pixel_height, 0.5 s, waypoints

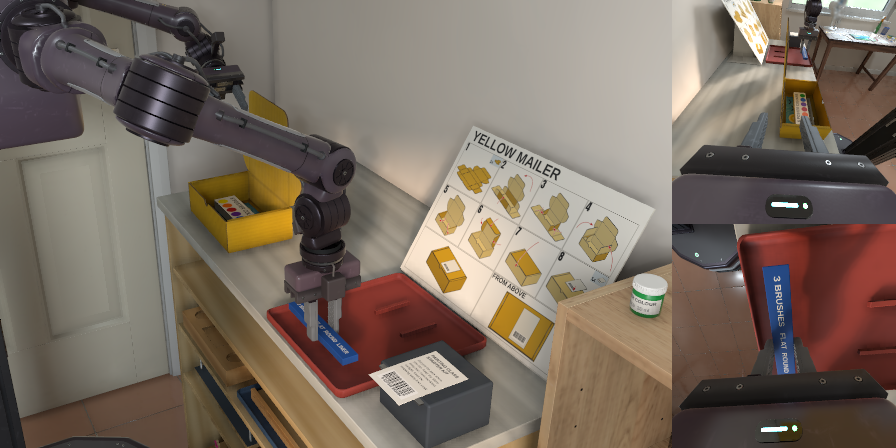R -19 708 1077, 0 100 0, 87 0 49, 27. L -234 555 1747, 41 42 -81, -89 -2 -46, 46. Base. Camera 748, 0 44 90, 100 0 0

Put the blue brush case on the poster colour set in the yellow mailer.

R294267104500500500498 L231107194
